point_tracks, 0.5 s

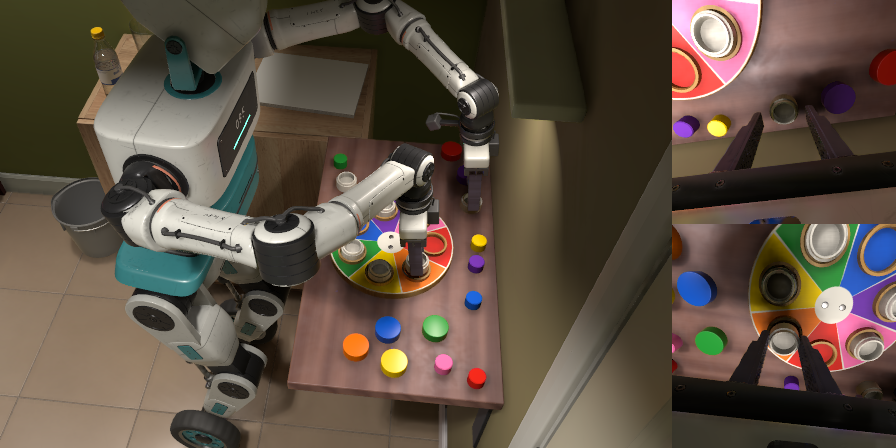R 160 69 1291, 13 65 75, 11 -76 64, 44. L 298 -68 1419, 12 64 76, 11 -77 63, 64. Base. Camera 1094, 0 -64 -77
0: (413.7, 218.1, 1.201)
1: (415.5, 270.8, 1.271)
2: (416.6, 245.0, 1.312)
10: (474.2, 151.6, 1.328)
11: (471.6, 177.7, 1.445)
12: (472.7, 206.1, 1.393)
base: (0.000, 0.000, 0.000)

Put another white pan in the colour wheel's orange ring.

0: (413.0, 223.2, 1.212)
1: (415.1, 273.7, 1.285)
2: (416.0, 250.7, 1.321)
10: (472.9, 158.6, 1.344)
11: (470.4, 184.0, 1.461)
12: (471.3, 212.2, 1.408)
